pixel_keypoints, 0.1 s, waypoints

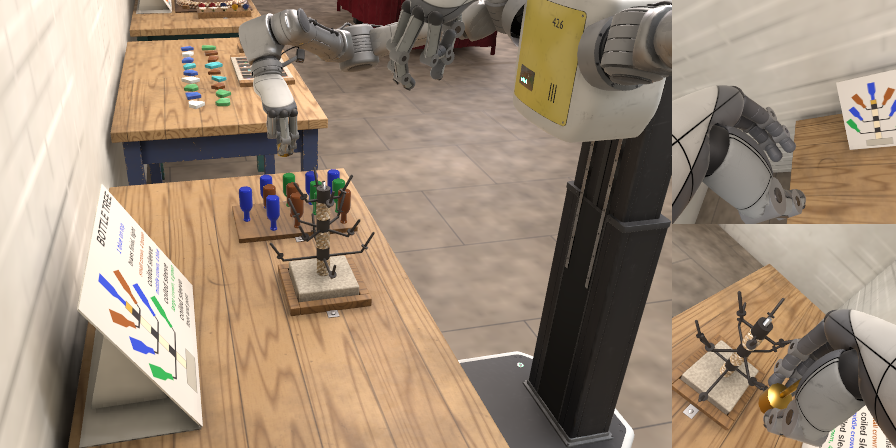R -109 -164 1383, -2 88 48, 35 46 -82, 20, tips 15 27 134, 25 63 136, 6 63 135, -11 46 60. L 109 -196 841, -12 80 59, 79 -29 54, 39, tips 14 -23 134, 26 -78 136, 7 -78 136, -11 -43 71. Base. Camera 1577, 1 -88 -48

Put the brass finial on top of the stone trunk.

R468304457465387453471393463t496512497i498491497m500496498r500499501 L603135501600265502566276499t500501500i499499500r500499500 B499499500
